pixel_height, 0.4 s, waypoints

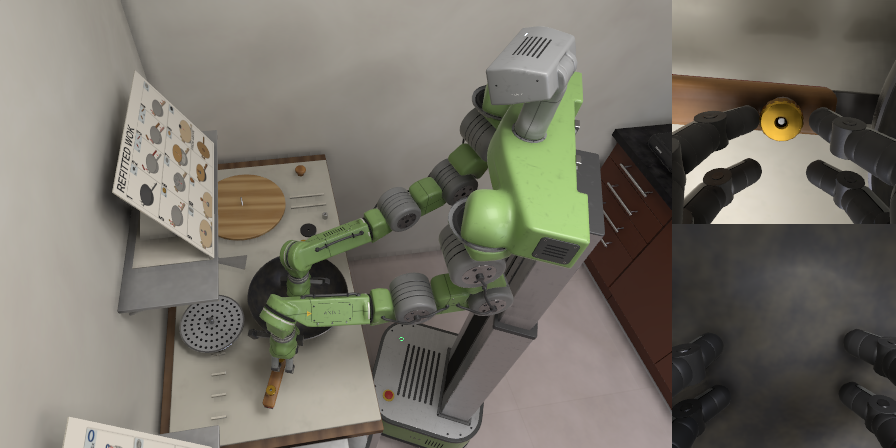R -82 1297 732, -1 100 0, -1 0 -100, 71, tips 18 -43 146, 18 43 146, -18 43 146, -18 -43 146. L -104 1224 520, 0 100 0, 14 0 99, 29, tips 18 22 147, 18 -23 147, -18 -22 147, -18 23 147. Base. Camera 1327, 2 78 63, 100 -2 0

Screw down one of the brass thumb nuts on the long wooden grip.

R300303018500501498499t500500500i500498501m500500500r500506501 L285353102500435500488t500494500i500506500m500507500r500491500 B500499500
